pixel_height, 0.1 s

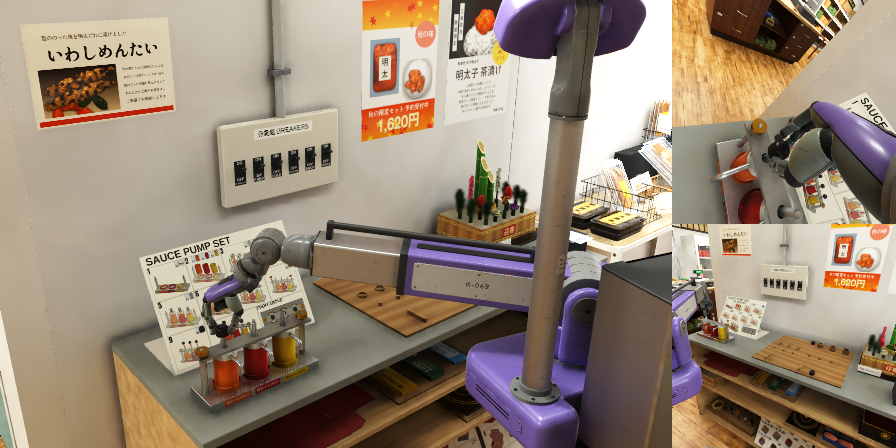R -259 752 1309, -1 100 0, -99 -1 17, 21, tips 15 29 121, 25 65 123, 6 65 123, -8 28 65, -17 31 57. Base. Camera 925, 0 36 93, 100 0 0

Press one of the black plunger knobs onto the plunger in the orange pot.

R222326175500500500485t504531486i497484495m499483493r500500499l500500501 B500500500
